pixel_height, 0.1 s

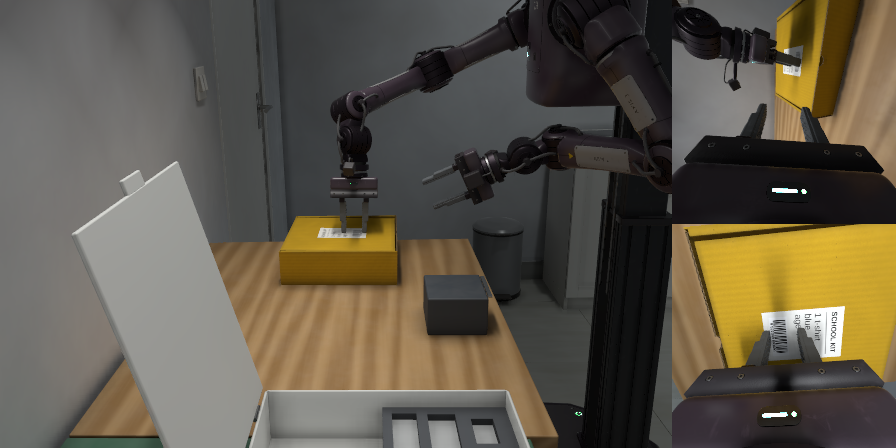R 28 462 1474, -3 98 -18, -100 -2 7, 38. L 203 359 1388, -90 40 17, 40 91 -7, 49. Base. Camera 554, -1 29 96, 100 3 0

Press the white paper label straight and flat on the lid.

R353228089500500500497 L432192195 B500500500
